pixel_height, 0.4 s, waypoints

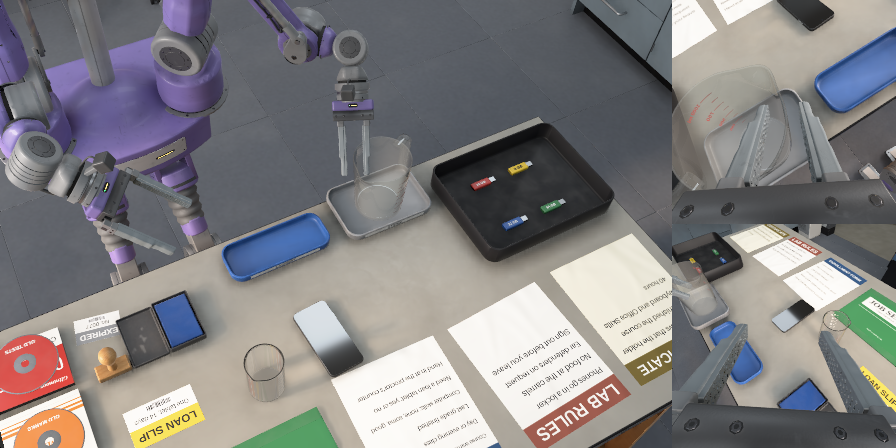R -242 1021 735, 84 53 -10, -20 12 -97, 80. L 65 1175 990, 6 70 -71, -100 8 0, 32. Camera 1302, 2 81 59, 100 -2 0

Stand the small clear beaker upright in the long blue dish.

R190263238497483507500 L356151181
